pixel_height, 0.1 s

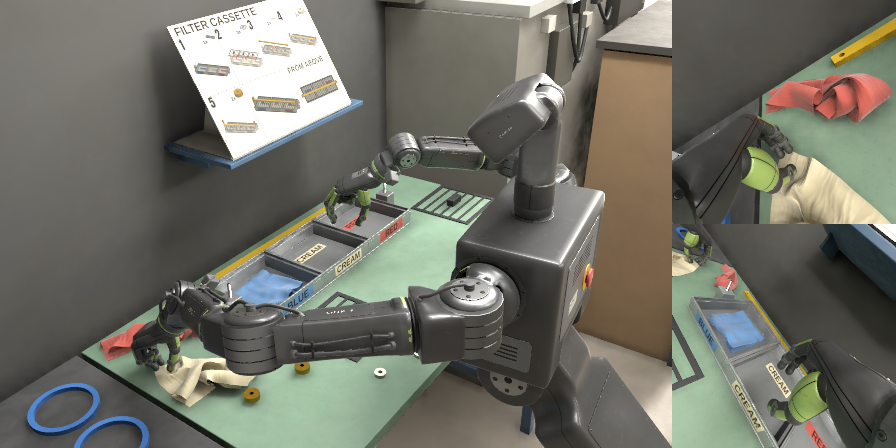R -12 771 1435, -18 98 3, -98 -18 12, 44, tips 15 17 124, 24 76 125, 6 77 125, -10 41 66, -22 39 60. L -398 901 1078, 0 100 0, 92 0 -39, 14, tips 15 -33 124, 23 -62 125, 6 -62 125, -10 -41 66, -21 -39 59. Base. Camera 915, -2 48 88, 100 5 0

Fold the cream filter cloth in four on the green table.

R345218144500500500501t500500500i500500500m500500500l500500500 L163365012500500500486t503473489i498511496m499512495r500500497l500500498 B500500500
